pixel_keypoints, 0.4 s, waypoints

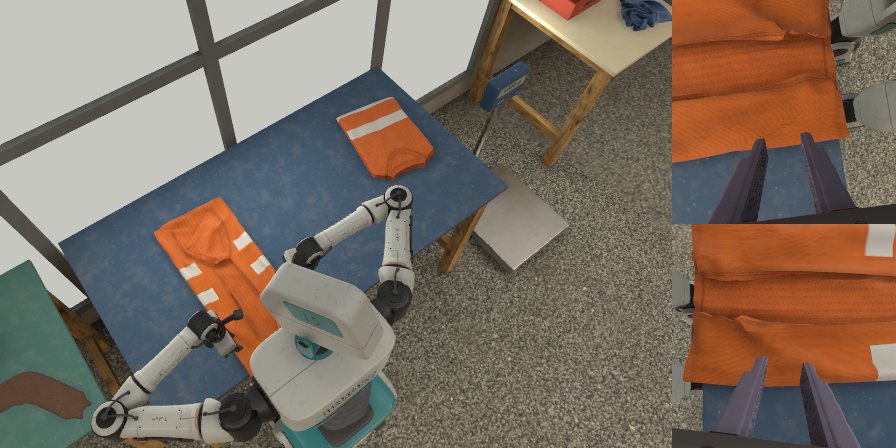R -155 217 1674, -31 55 78, -46 -80 39, 36. L -312 364 1596, 14 38 91, 60 70 -39, 36. Base. Camera 1684, 3 -49 -87

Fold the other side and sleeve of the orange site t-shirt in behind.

R469612514468649513458629513 L400680526417700524407680524 B500500500
